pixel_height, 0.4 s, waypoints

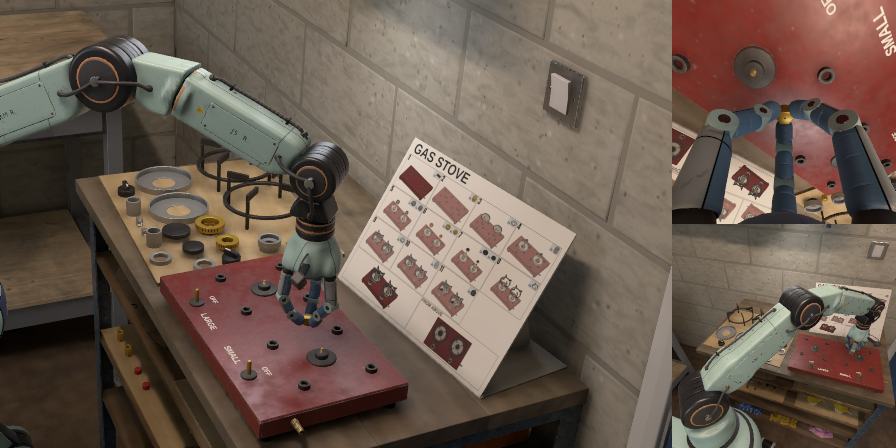R 16 883 1395, -1 100 1, -73 -1 68, 10, tips 0 -12 146, 12 7 147, -12 7 146. Base. Camera 988, 3 46 89, 100 -7 0

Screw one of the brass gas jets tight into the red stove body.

R323335093499500499490t500510495i485492491m513492492 B500500500
